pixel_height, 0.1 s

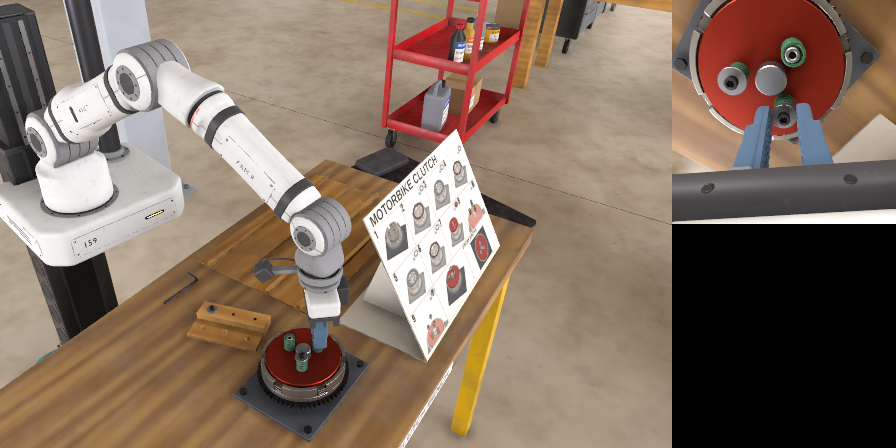R -9 699 675, 0 100 1, -17 -1 99, 20. Base. Camera 803, 2 57 82, 100 -3 0

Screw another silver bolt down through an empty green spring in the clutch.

R318334103500561501480 B500500500
